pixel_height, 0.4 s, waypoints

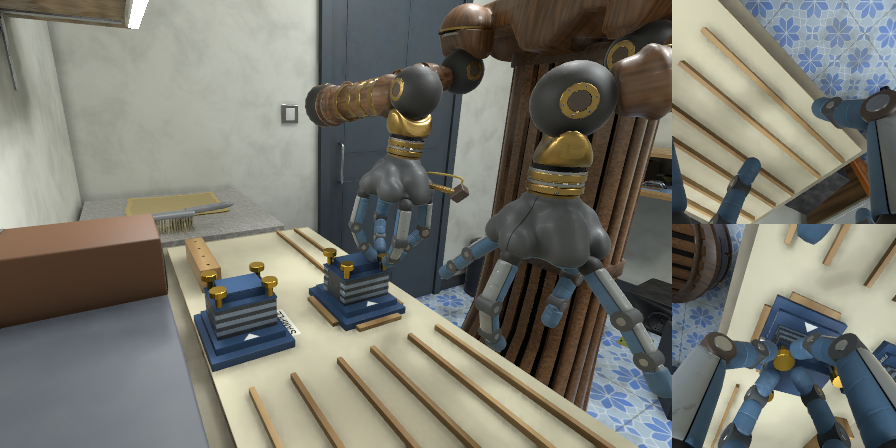R 95 263 653, -12 99 3, -98 -11 -14, 27, tips 0 -24 178, 24 -1 178, 1 23 178, -22 1 177. L 256 276 435, 0 100 0, 87 0 49, 88, tips 0 54 179, 146 0 158, 0 -54 179, -146 0 157. Camera 391, 1 31 95, 100 -2 0

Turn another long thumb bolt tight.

R384254124504463498491t500502500i496502499m498498500r501500501 L525325115500500500499t500501500i501500500m500500500r500500501
